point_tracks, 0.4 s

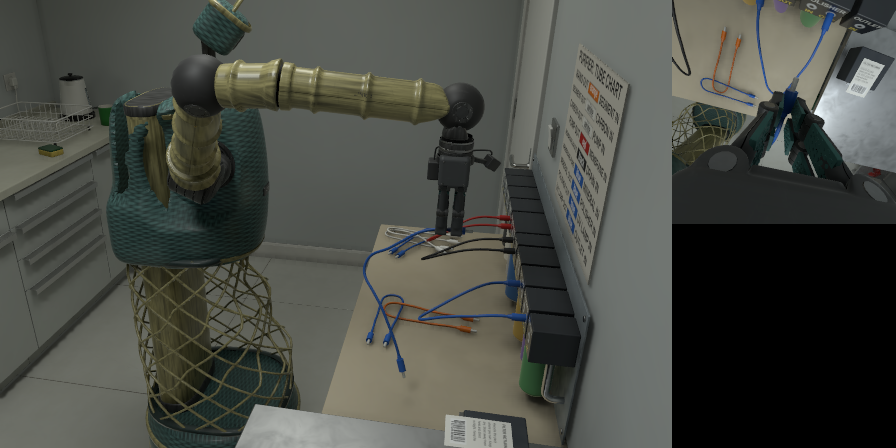R 221 1 1180, -1 91 40, -19 40 -90, 13. Base. Camera 1688, 0 -91 -41
0: (453.5, 164.9, 1.132)
1: (448.3, 220.1, 1.195)
2: (447.9, 226.7, 1.165)
base: (0.000, 0.000, 0.000)

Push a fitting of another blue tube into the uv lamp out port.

0: (460.2, 191.9, 1.182)
1: (454.9, 244.8, 1.240)
2: (454.8, 249.0, 1.222)
